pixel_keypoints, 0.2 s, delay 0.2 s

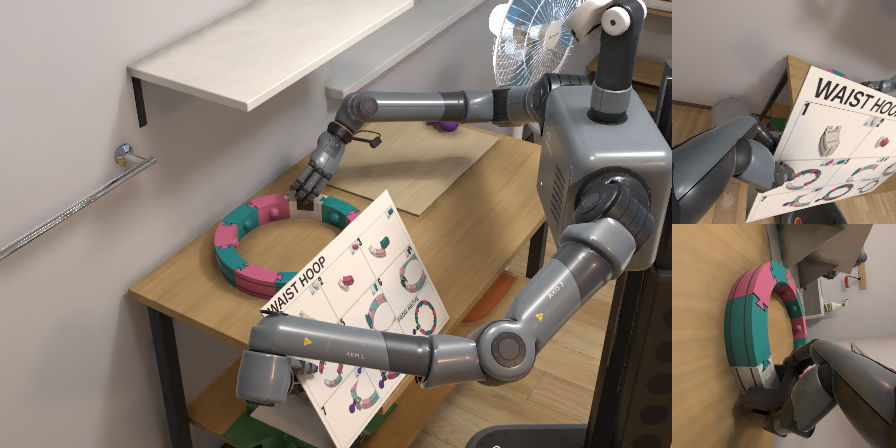R -68 -85 2126, -59 61 54, -17 56 -81, 59, tips 17 9 124, 27 85 125, 6 85 124, -15 78 121. L -50 242 1513, 68 9 73, 73 -18 -66, 0, tips 17 -39 124, 24 -52 126, 6 -53 124, -13 -54 121. Camera 1205, -2 -82 -57

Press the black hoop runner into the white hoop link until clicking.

R500401502474440500468461505t503533494i498479497m500487498r500500500 L416718500473714500465715500t507468484i498520491m500508496r499503499
